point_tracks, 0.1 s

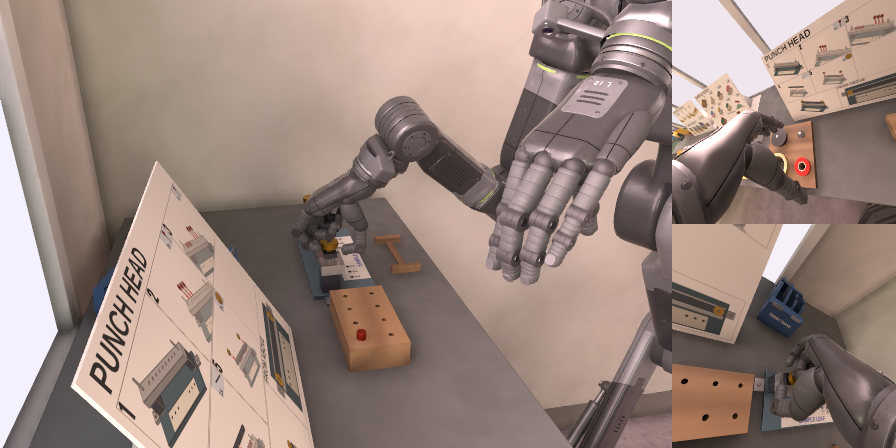R -7 47 860, 1 92 39, -98 -7 19, 18, tips 17 24 106, 17 70 108, 7 44 74, -10 40 66, -22 39 59. L 180 13 480, 2 92 40, 81 -24 53, 96, tips 15 12 123, 21 -106 124, 4 -106 125, -13 -107 122, -28 -104 102. Base. Camera 462, -1 -92 -40
0: (329.2, 179.2, 0.813)
1: (342.7, 255.1, 0.856)
2: (318.6, 253.1, 0.863)
3: (0.017, 0.024, 0.106)
4: (0.017, 0.070, 0.108)
5: (0.007, 0.044, 0.074)
6: (-0.010, 0.040, 0.066)
7: (-0.022, 0.039, 0.059)
10: (567.5, 96.4, 0.432)
11: (586.5, 222.2, 0.510)
12: (501.8, 257.5, 0.449)
13: (0.015, 0.012, 0.123)
14: (0.021, -0.106, 0.124)
15: (0.004, -0.106, 0.125)
16: (-0.013, -0.107, 0.122)
17: (-0.028, -0.104, 0.102)
base: (0.000, 0.000, 0.000)

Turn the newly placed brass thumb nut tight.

0: (333.7, 173.9, 0.835)
1: (346.8, 247.9, 0.879)
2: (323.3, 246.4, 0.886)
3: (0.018, 0.024, 0.106)
4: (0.017, 0.069, 0.108)
5: (0.007, 0.044, 0.073)
6: (-0.010, 0.041, 0.065)
10: (567.0, 96.6, 0.432)
11: (586.1, 222.4, 0.510)
12: (501.3, 257.5, 0.449)
base: (0.001, 0.000, 0.000)
